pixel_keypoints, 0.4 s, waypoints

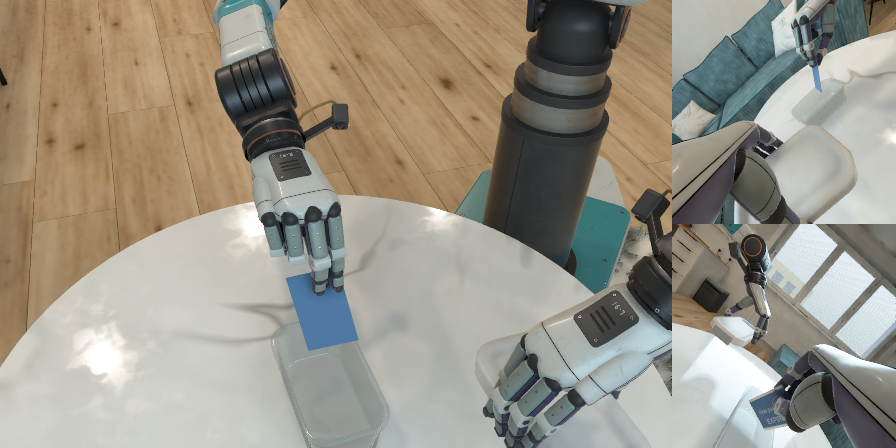R -10 55 704, 16 96 24, 29 18 -94, 0, tips 15 43 121, 23 58 122, 5 51 122, -8 28 65, -17 31 56. L 189 157 617, 0 77 64, 97 -15 18, 93, tips 15 10 121, 21 -99 120, 4 -96 124, -12 -95 120, -28 -93 102. Camera 1097, 0 -77 -64

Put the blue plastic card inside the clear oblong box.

R481439455495612464501623463t498507497i499495499m500492496r500500500l500500501 L742625500761747499660781502t498465501i500511502m501515500r499509501
